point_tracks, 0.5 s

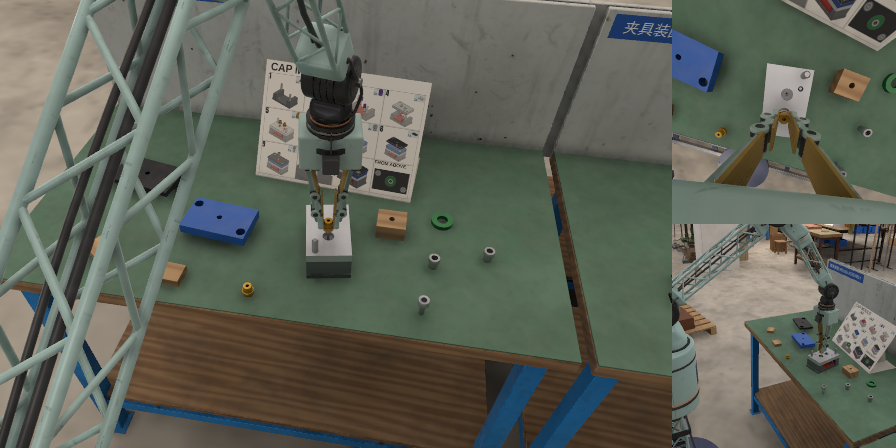R -16 -16 1151, -3 69 72, 100 -1 4, 20. Base. Camera 943, 2 -70 -71
0: (328.5, 173.2, 1.065)
1: (318.3, 215.7, 1.151)
2: (336.7, 215.6, 1.152)
base: (0.000, 0.000, 0.000)

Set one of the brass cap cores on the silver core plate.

0: (328.1, 174.9, 1.068)
1: (319.7, 217.3, 1.153)
2: (335.4, 217.1, 1.155)
